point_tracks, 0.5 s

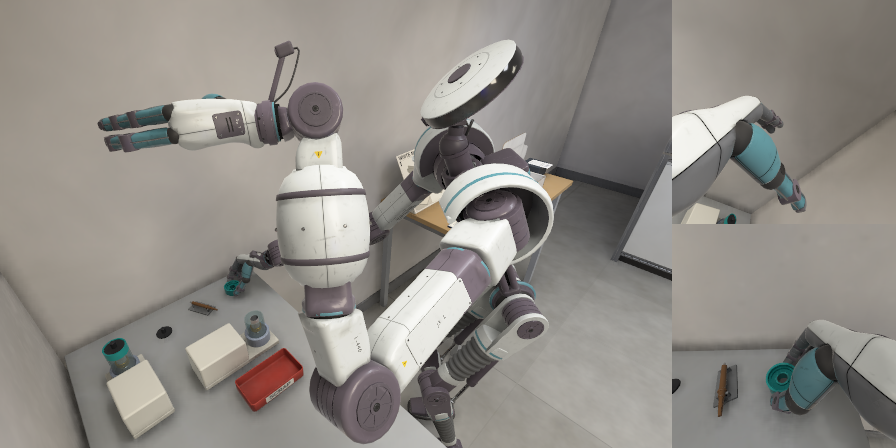R -382 228 1330, -52 85 12, -55 -44 71, 33, tips 22 20 153, 22 93 155, 9 54 87. L -282 -162 561, -85 -12 51, 51 -41 76, 119, tips 21 14 152, 30 -130 154, 6 -130 154. Base. Camera 923, -2 -85 -53
0: (248.4, 257.3, 1.315)
1: (235.1, 288.1, 1.311)
2: (230.1, 280.1, 1.348)
3: (0.022, 0.020, 0.153)
4: (0.022, 0.093, 0.155)
5: (0.009, 0.054, 0.087)
10: (207.2, 117.6, 0.500)
11: (192.1, 112.7, 0.614)
12: (112.7, 129.4, 0.508)
13: (0.021, 0.014, 0.152)
14: (0.030, -0.130, 0.154)
15: (0.006, -0.130, 0.154)
base: (0.000, 0.000, 0.000)

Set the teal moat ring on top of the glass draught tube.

0: (248.8, 246.9, 1.240)
1: (234.4, 278.9, 1.238)
2: (230.1, 273.1, 1.265)
3: (0.022, 0.030, 0.152)
4: (0.023, 0.083, 0.154)
5: (0.009, 0.054, 0.081)
10: (207.2, 117.6, 0.500)
11: (192.1, 112.7, 0.614)
12: (112.8, 129.4, 0.508)
